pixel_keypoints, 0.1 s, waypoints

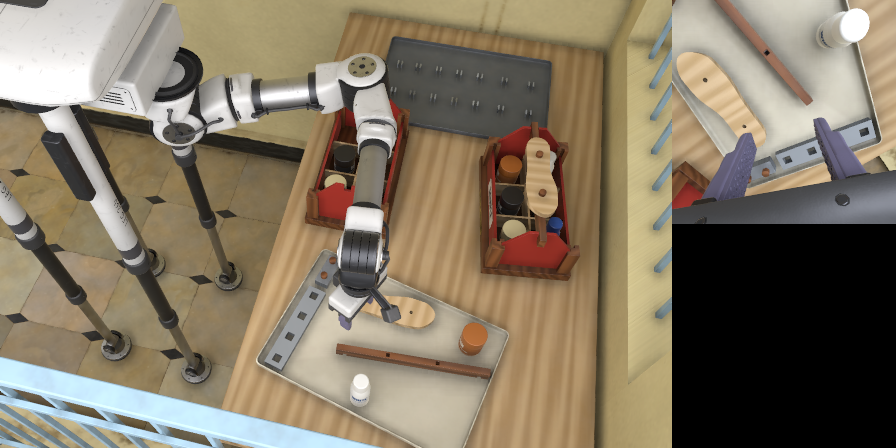R 39 162 1214, 0 52 85, -62 67 -41, 57. Base. Camera 1279, 0 -52 -85

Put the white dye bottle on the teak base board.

R525641476536657478510704478 B500500500
